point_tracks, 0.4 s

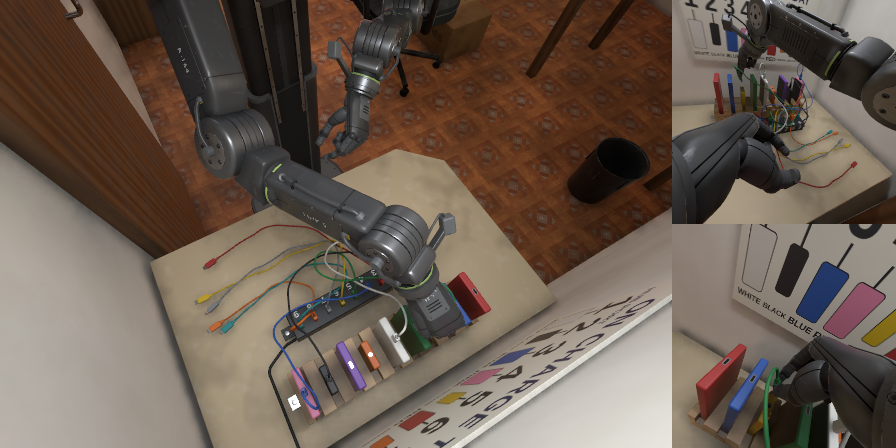R 171 143 577, 23 30 93, 48 79 -38, 0, tips 11 34 104, 14 50 107, 5 38 53, -8 36 48, -18 36 43. L -21 -144 682, -71 51 49, -42 -86 29, 10, tips 13 -23 104, 13 -56 105, 5 -36 62, -8 -34 55, -18 -33 50. Base. Camera 759, 1 -43 -90
0: (445.1, 305.7, 0.466)
1: (437.7, 306.7, 0.581)
2: (445.0, 317.7, 0.574)
3: (0.011, 0.034, 0.104)
4: (0.014, 0.050, 0.107)
5: (0.005, 0.038, 0.053)
6: (-0.008, 0.036, 0.048)
7: (-0.018, 0.036, 0.043)
10: (371.8, 104.9, 0.623)
11: (320.4, 140.9, 0.686)
12: (327.0, 153.7, 0.677)
13: (0.013, -0.023, 0.104)
14: (0.013, -0.056, 0.105)
15: (0.005, -0.036, 0.062)
16: (-0.008, -0.034, 0.055)
17: (-0.018, -0.033, 0.050)
base: (0.000, 0.000, 0.000)

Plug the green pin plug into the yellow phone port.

0: (439.1, 306.0, 0.484)
1: (433.2, 305.6, 0.599)
2: (440.3, 316.3, 0.592)
3: (0.014, 0.049, 0.099)
4: (0.017, 0.032, 0.100)
6: (-0.009, 0.037, 0.047)
7: (-0.018, 0.036, 0.042)
13: (0.012, -0.023, 0.104)
14: (0.012, -0.056, 0.106)
17: (-0.018, -0.033, 0.049)
